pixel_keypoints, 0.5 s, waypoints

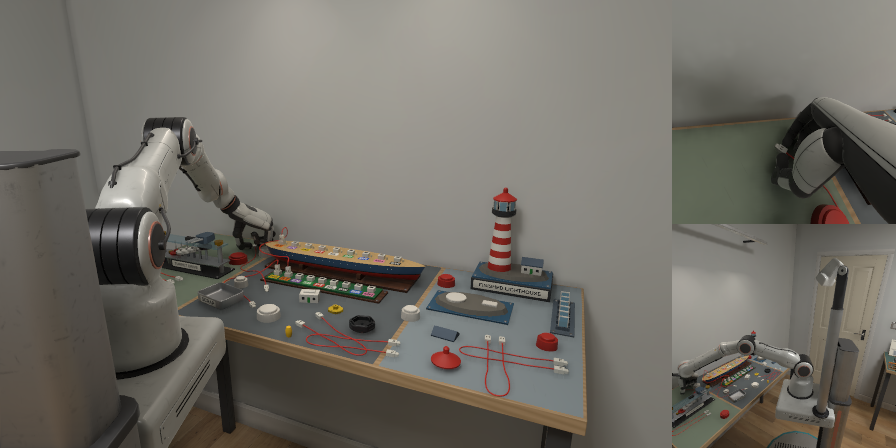R -276 85 1597, -6 89 46, 91 -14 39, 5, tips 25 48 154, 25 86 156, 9 62 106, -14 57 94, -30 56 85. Base. Camera 534, -2 -96 -29

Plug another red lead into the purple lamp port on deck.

R418489500416536501421536499t500505498i501493499m500499497r500500497l500500498 B500499500
